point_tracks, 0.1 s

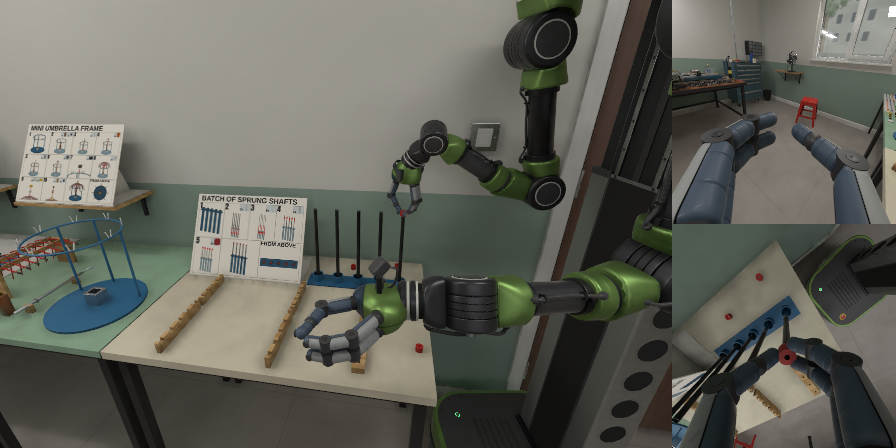R 205 -42 1007, -1 92 39, 76 25 -59, 8, tips 0 -13 144, 12 12 146, -12 13 146. L -34 155 446, -87 28 -40, -48 -31 82, 16, tips 0 17 146, 12 -16 147, -12 -16 146. Base. Camera 1364, -2 -92 -40
0: (405.5, 170.8, 0.961)
1: (397.9, 208.2, 1.015)
2: (406.0, 210.4, 0.999)
3: (0.000, -0.013, 0.144)
4: (0.012, 0.012, 0.146)
5: (-0.012, 0.013, 0.146)
10: (382.0, 303.6, 0.495)
11: (304.8, 329.6, 0.461)
12: (315.9, 345.5, 0.432)
13: (0.000, 0.017, 0.146)
14: (0.012, -0.016, 0.147)
15: (-0.012, -0.016, 0.146)
base: (0.000, 0.000, 0.000)

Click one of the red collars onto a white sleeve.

0: (405.6, 170.9, 0.961)
1: (399.2, 208.7, 1.013)
2: (405.0, 210.2, 1.001)
3: (0.000, -0.002, 0.140)
4: (0.012, 0.004, 0.142)
5: (-0.012, 0.001, 0.141)
10: (382.2, 303.7, 0.495)
11: (304.9, 329.6, 0.461)
12: (316.1, 345.6, 0.431)
15: (-0.012, -0.015, 0.146)
